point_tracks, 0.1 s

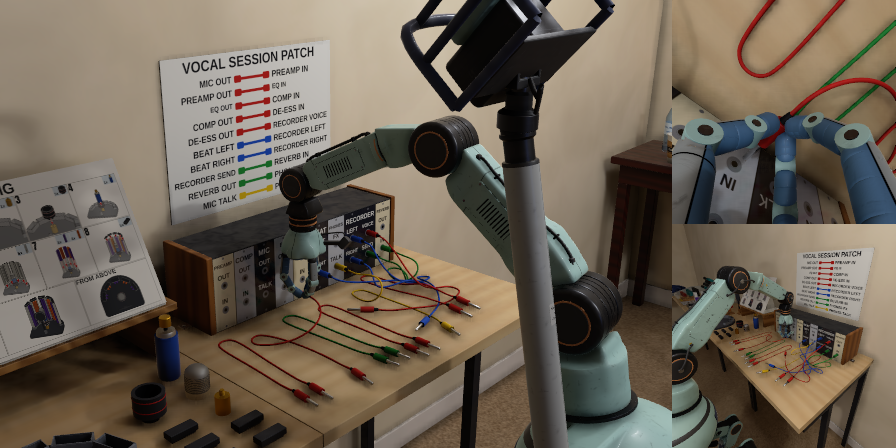R -70 149 1751, 0 94 34, -50 30 -82, 5, tips 0 -13 143, 6 6 144, -8 6 145. Base. Camera 782, 0 -94 -33
0: (302.3, 239.7, 1.710)
1: (306.3, 288.6, 1.761)
2: (300.2, 292.8, 1.741)
3: (0.000, -0.013, 0.143)
4: (0.006, 0.006, 0.144)
5: (-0.008, 0.006, 0.145)
base: (0.000, 0.000, 0.000)

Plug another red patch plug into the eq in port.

0: (300.3, 239.4, 1.714)
1: (305.1, 288.3, 1.764)
2: (298.3, 292.8, 1.742)
3: (0.001, 0.012, 0.128)
4: (-0.001, -0.012, 0.133)
5: (-0.002, -0.012, 0.135)
